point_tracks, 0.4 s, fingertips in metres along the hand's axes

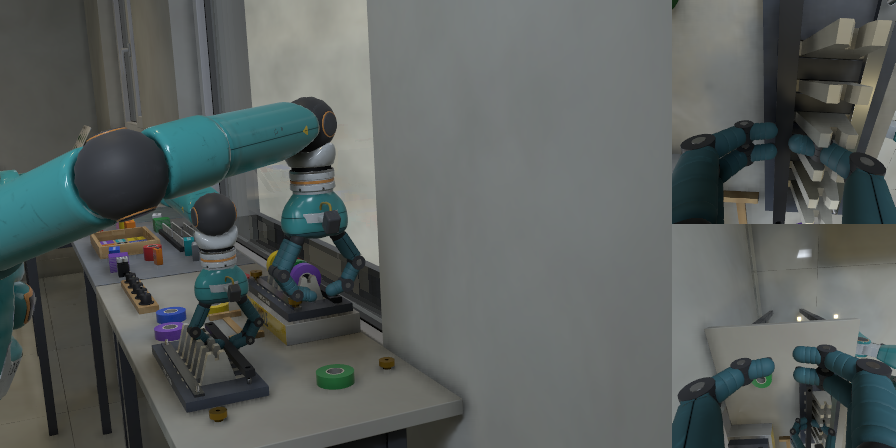R -21 101 1079, 6 98 17, -93 12 -36, 17, tips 0 -18 130, 12 16 130, -12 16 130. L -184 213 1363, 7 98 20, -92 14 -36, 10, tips 0 13 128, 12 -14 130, -12 -14 130. Base. Camera 487, -6 -98 -18
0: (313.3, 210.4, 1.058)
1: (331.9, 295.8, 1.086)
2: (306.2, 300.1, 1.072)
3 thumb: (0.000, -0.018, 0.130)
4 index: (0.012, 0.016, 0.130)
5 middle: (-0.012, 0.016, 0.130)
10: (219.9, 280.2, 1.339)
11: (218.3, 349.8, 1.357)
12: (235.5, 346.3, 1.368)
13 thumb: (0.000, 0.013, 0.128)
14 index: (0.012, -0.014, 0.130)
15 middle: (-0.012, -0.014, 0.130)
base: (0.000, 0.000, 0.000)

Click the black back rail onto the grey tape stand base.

0: (313.3, 210.4, 1.058)
1: (332.0, 295.8, 1.086)
2: (306.1, 300.2, 1.072)
3 thumb: (0.000, -0.017, 0.130)
10: (220.9, 284.9, 1.341)
11: (221.5, 353.8, 1.361)
12: (232.9, 351.5, 1.368)
13 thumb: (0.000, -0.009, 0.111)
14 index: (0.012, 0.006, 0.118)
15 middle: (-0.012, 0.006, 0.118)
